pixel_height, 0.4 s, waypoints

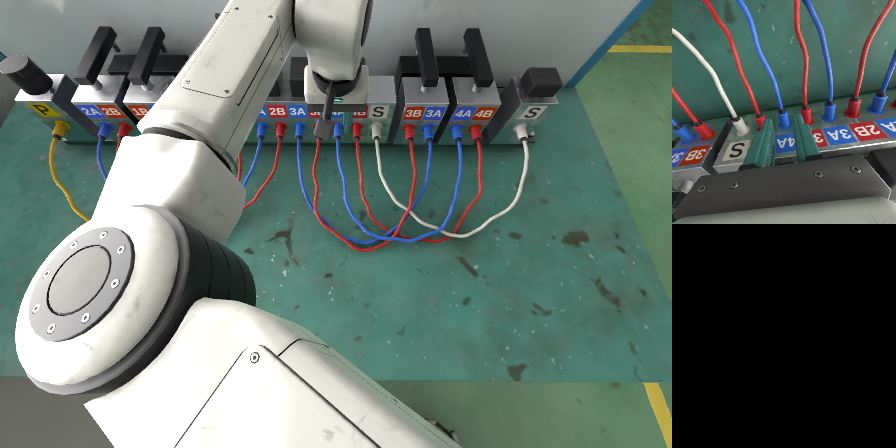R 1 414 384, 0 98 22, -100 0 0, 28. Base. Head 0 67. Camera 542, 0 92 39, 100 0 0

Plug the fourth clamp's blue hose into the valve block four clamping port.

R327138182481500500554 B500500500
